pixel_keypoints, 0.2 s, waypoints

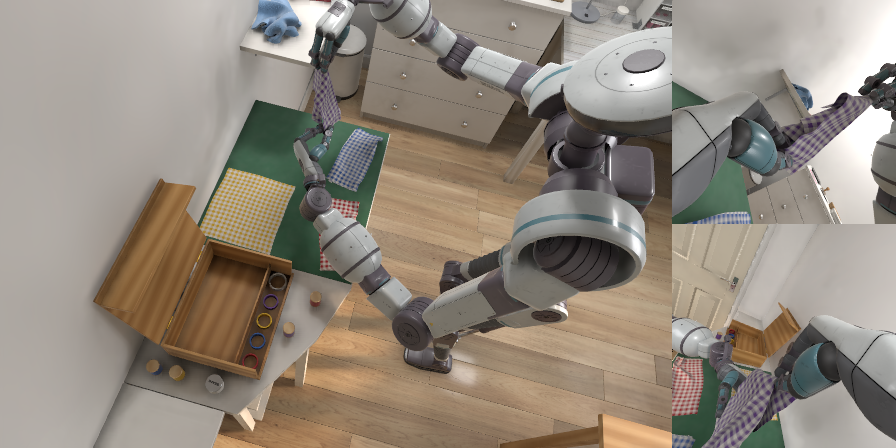R -33 -436 1269, -27 71 66, -51 48 -72, 0, tips 20 48 154, 30 64 155, 6 62 155. L -33 -294 1424, 55 -77 33, 83 52 -19, 0, tips 20 -46 154, 30 -62 154, 5 -61 154. Base. Camera 1328, 9 -48 -87

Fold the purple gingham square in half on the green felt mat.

R499198503490260503485263503t502511497i500494498m500496498 L465401488490362494485358493t501487496i499507498m500503499 B500500500
